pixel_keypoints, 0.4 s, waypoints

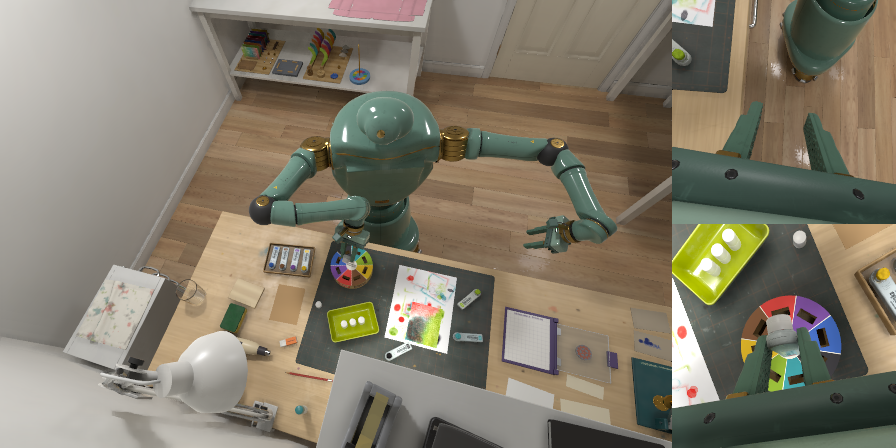R 42 114 1242, -11 79 60, -89 -35 29, 27. L 659 51 1192, -44 19 88, 40 -83 38, 44. Base. Camera 2060, -9 -46 -89

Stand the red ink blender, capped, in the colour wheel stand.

R519507508516550504510548497 L727512500 B500500500
